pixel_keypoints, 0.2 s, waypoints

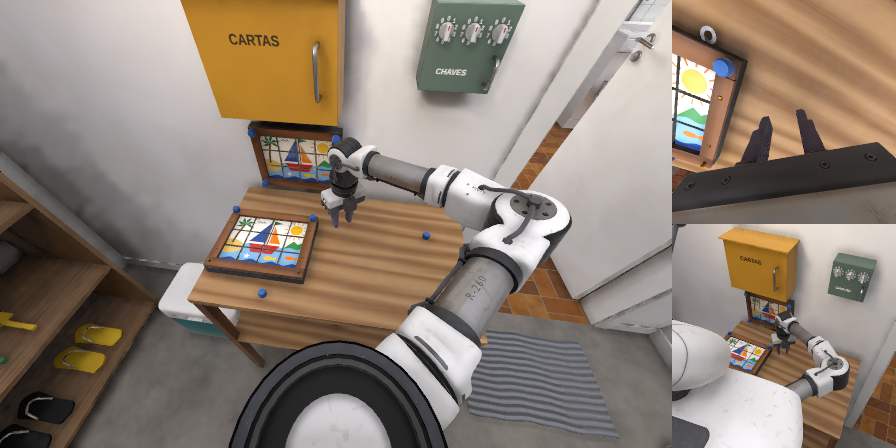R 18 -11 748, -2 65 76, 87 -36 33, 34. Base. Camera 636, 0 -65 -76

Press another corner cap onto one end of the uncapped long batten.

R555450494538493512557498478 B500500500
